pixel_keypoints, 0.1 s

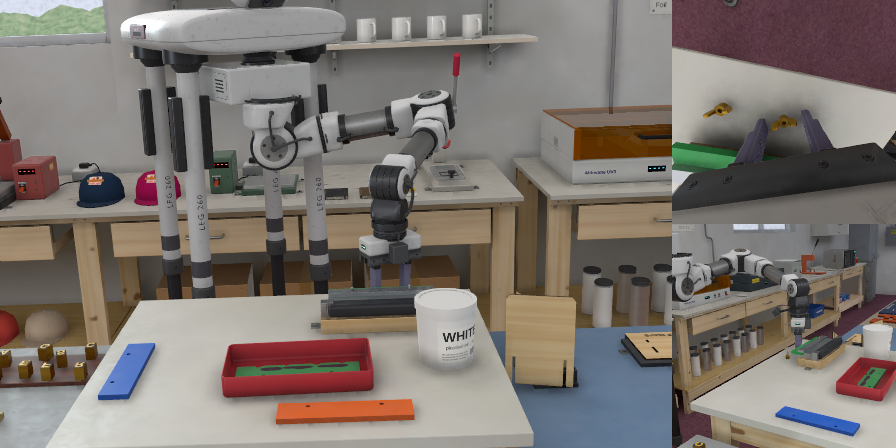R 106 138 1633, 3 96 27, 91 -13 39, 48. Camera 1422, -4 -96 -26

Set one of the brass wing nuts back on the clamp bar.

R553516500545607503562602497
